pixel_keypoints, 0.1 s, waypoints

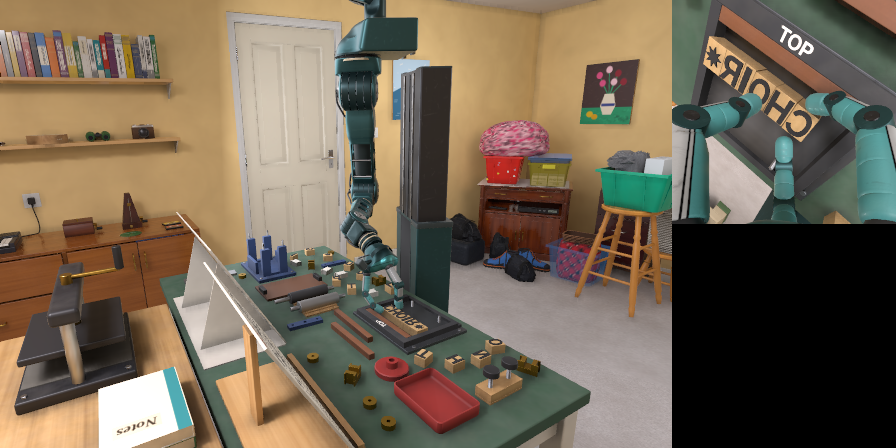R 145 207 1065, 28 95 -12, -41 23 88, 47, tips 0 -32 153, 27 16 153, -27 16 152. Base. Camera 526, -3 -97 -26

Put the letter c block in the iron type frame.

R541544497562609494547613500t500498500i504502501m497502501 B500500500
